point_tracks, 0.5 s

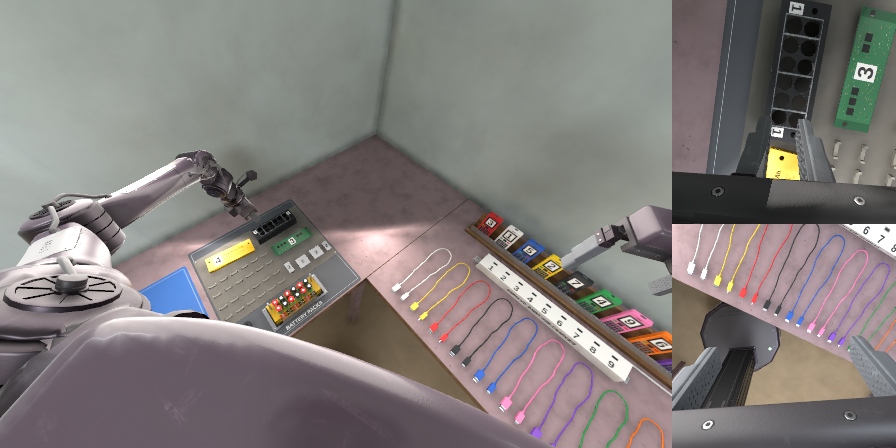R 430 77 378, 0 58 81, 94 28 -20, 110. L -287 -27 862, 19 42 89, 68 59 -43, 21. Base. Head 20 54. Camera 1609, 0 -58 -82
0: (710.6, 229.3, 0.280)
1: (565.9, 259.7, 0.391)
2: (664.2, 286.8, 0.365)
10: (234.6, 198.0, 0.755)
11: (256.7, 218.8, 0.853)
12: (250.4, 212.1, 0.870)
base: (0.000, 0.000, 0.000)
head: (0.351, 0.950)

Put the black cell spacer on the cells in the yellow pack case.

0: (712.0, 230.2, 0.279)
1: (566.5, 260.3, 0.390)
2: (665.1, 287.5, 0.364)
10: (234.4, 198.0, 0.754)
11: (256.5, 218.9, 0.852)
12: (250.3, 212.1, 0.869)
base: (0.005, 0.008, -0.070)
